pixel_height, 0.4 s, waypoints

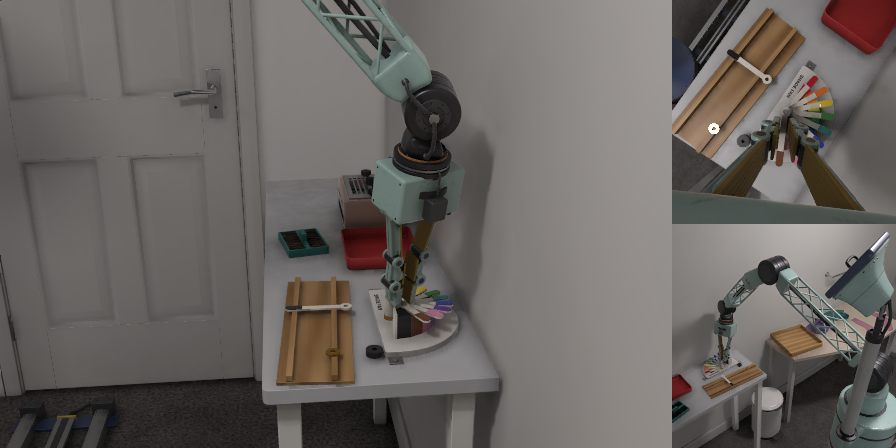R 101 571 1203, -10 98 18, 86 0 51, 17. Base. Camera 649, -1 35 94, 100 2 0

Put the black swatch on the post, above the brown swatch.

R396275103498528492501 B500500500
